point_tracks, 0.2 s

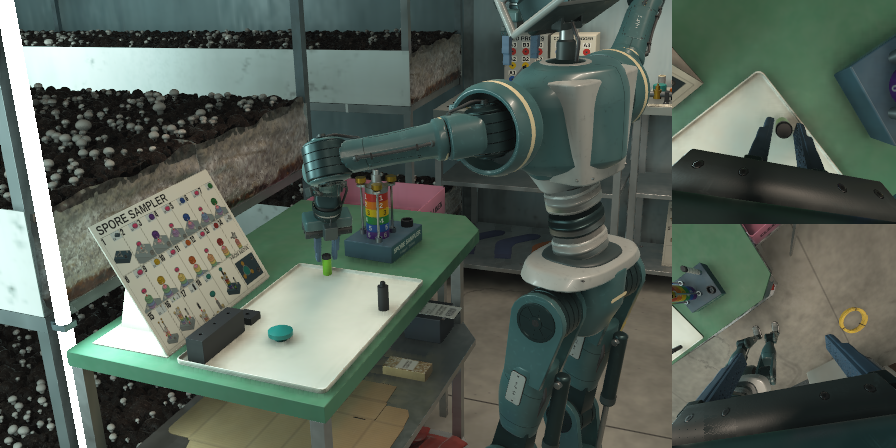R 472 -426 2115, 6 94 34, 72 -27 64, 110. L -23 73 1989, -2 79 61, 97 -13 20, 29. Base. Camera 1653, -6 -94 -34
0: (521.0, 7.6, 2.075)
1: (505.2, 59.6, 2.074)
2: (534.4, 52.3, 2.157)
10: (326.1, 213.5, 1.916)
11: (335.2, 252.2, 1.994)
12: (315.5, 255.0, 1.984)
base: (0.000, 0.000, 0.000)

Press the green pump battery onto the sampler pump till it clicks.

0: (521.0, 7.6, 2.075)
1: (505.2, 59.6, 2.074)
2: (534.4, 52.4, 2.157)
10: (326.2, 214.5, 1.917)
11: (335.2, 253.2, 1.995)
12: (315.5, 255.9, 1.985)
